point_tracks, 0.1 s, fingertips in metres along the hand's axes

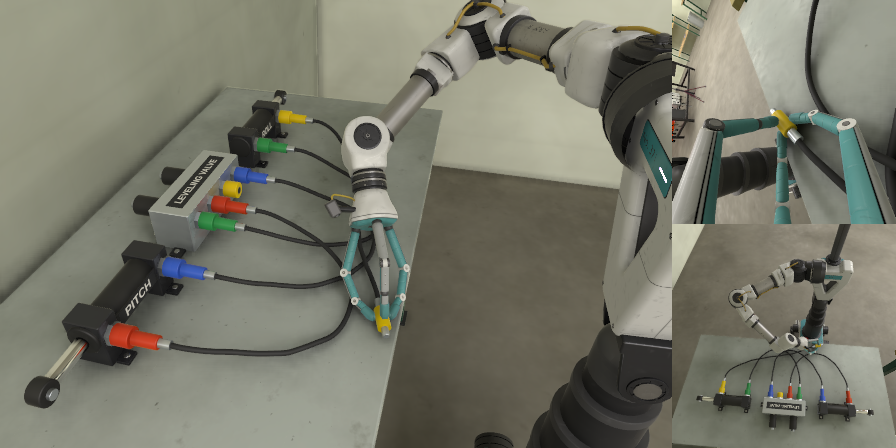R 76 144 841, 9 98 -19, -8 20 98, 16, tips 0 -15 197, 15 6 198, -12 4 199. Base. Camera 644, 0 -79 -61
0: (374.1, 239.4, 0.864)
1: (383.7, 311.9, 0.823)
2: (379.8, 312.7, 0.858)
3 thumb: (0.000, -0.015, 0.197)
4 index: (0.015, 0.006, 0.198)
5 middle: (-0.012, 0.004, 0.199)
base: (0.000, 0.000, 0.000)

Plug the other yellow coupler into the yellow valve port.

0: (375.2, 227.8, 0.856)
1: (382.5, 300.4, 0.802)
2: (377.4, 302.3, 0.863)
3 thumb: (0.000, 0.016, 0.185)
4 index: (-0.029, -0.017, 0.174)
5 middle: (0.030, -0.017, 0.174)
